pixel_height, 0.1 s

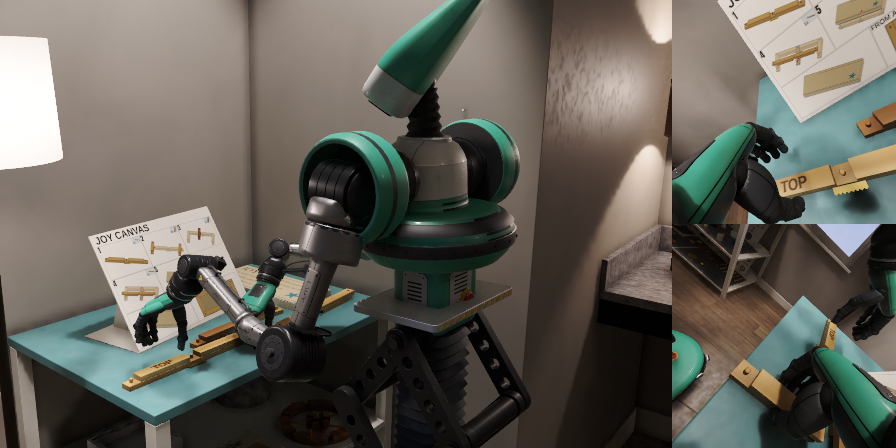R -176 654 1522, 2 100 0, -54 1 -84, 23, tips 15 25 125, 21 63 126, 4 62 125, -13 60 121, -28 59 109. L -366 602 1392, 0 100 5, 90 2 -43, 61, tips 15 -9 124, 21 -84 126, 4 -84 125, -12 -85 121, -28 -87 109. Base. Camera 676, 0 23 97, 100 -1 0

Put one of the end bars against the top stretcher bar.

R259340019500500500485t500517496i500490497m500496499r501497499l500500500 L166340074500500500501t499500500i500500500m500501500r500499500l500500500 B500500500
